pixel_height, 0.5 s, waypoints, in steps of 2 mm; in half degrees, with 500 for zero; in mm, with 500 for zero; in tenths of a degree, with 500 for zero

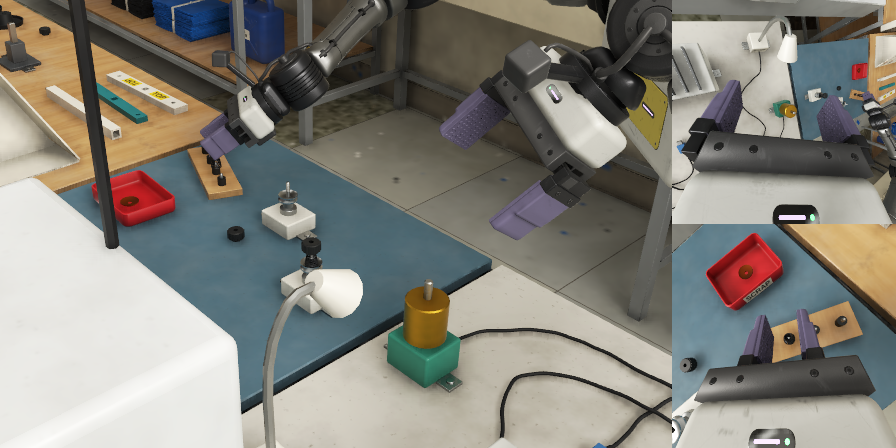R -193 619 1267, -81 57 -11, -14 0 99, 32. L 129 338 634, -68 73 4, -32 -34 89, 94. Base. Camera 1490, 1 52 85, 100 -1 0

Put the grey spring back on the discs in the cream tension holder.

R213150427 L486173576 B500500500
